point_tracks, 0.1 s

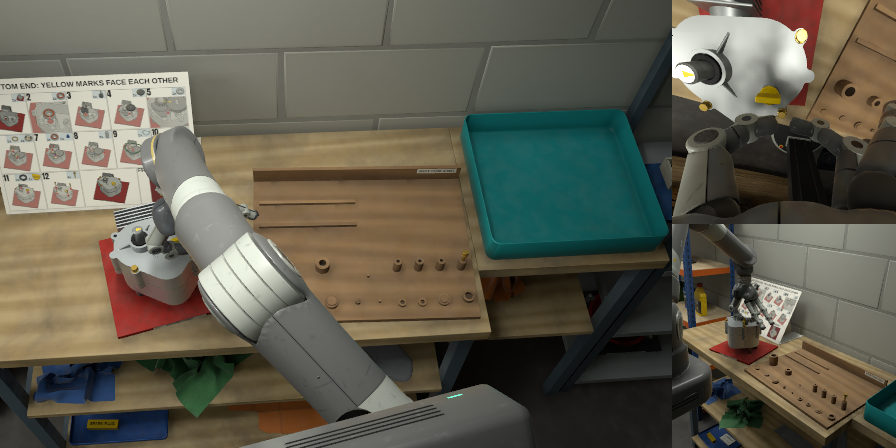R -268 45 1455, -4 54 84, 94 -27 22, 14, tips 0 -20 158, 30 124 157, 0 17 160, -30 120 161. Base. Camera 1441, 4 -54 -84
0: (184.8, 212.0, 1.354)
1: (183.7, 249.6, 1.452)
2: (201.3, 244.6, 1.459)
3: (0.000, -0.020, 0.158)
4: (0.030, 0.124, 0.157)
5: (0.000, 0.017, 0.160)
6: (-0.030, 0.120, 0.161)
base: (0.000, 0.000, 0.000)

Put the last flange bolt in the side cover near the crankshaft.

0: (202.7, 207.1, 1.348)
1: (201.0, 246.3, 1.444)
2: (217.5, 239.1, 1.454)
3: (0.000, -0.019, 0.158)
4: (0.030, 0.125, 0.157)
6: (-0.030, 0.124, 0.157)
